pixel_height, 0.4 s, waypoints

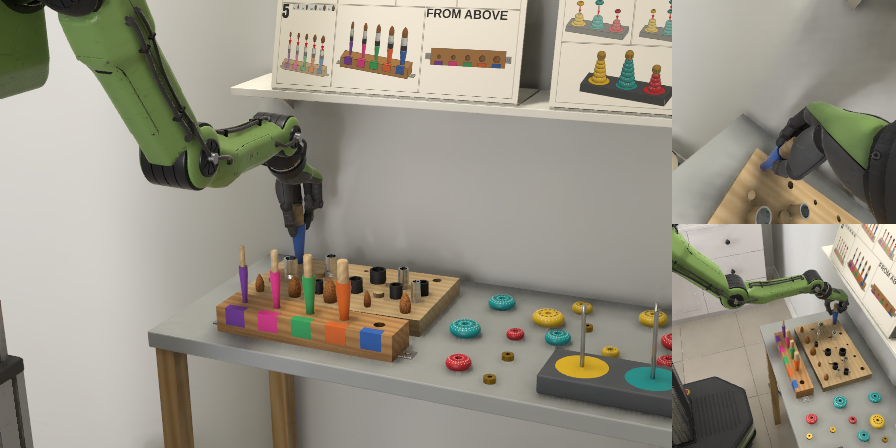R -87 610 1846, 2 100 5, 35 -5 94, 22, tips 15 28 124, 24 64 126, 6 65 126, -10 41 66. Base. Camera 707, -1 31 95, 100 3 0

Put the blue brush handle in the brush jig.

R296224096500500500483t501512496i499493498m500493498r500500497 B500500500
